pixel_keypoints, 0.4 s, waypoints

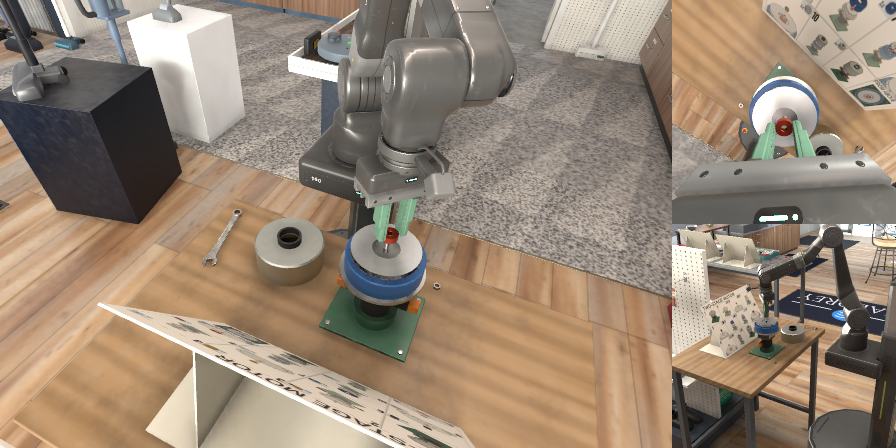R 81 7 563, -3 73 69, -93 22 -28, 24. Base. Camera 614, 4 -72 -69

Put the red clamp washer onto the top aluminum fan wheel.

R565408507559507500547512512 B500500500
